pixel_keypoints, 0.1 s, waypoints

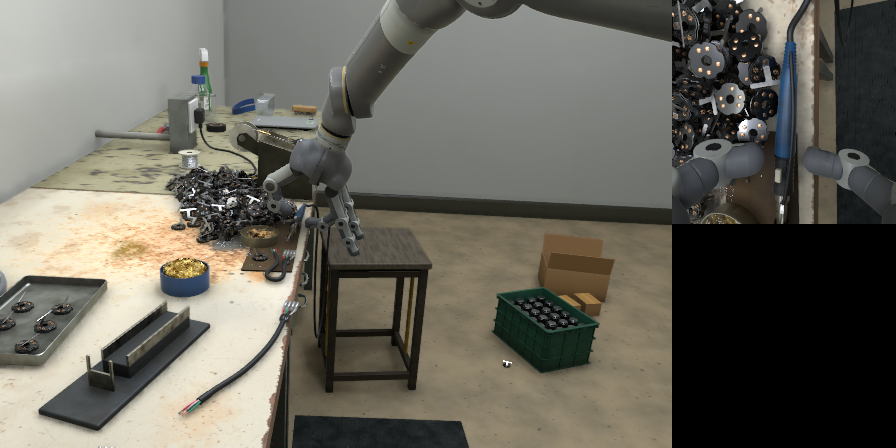R -75 -8 1175, -37 77 52, 91 40 5, 30, tips 0 -28 158, 30 122 159, 0 25 160, -30 122 159. Camera 1169, 5 -94 -34

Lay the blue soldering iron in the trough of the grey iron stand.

R482417499449485500472500500t500500500i500503497m500500500r500503497
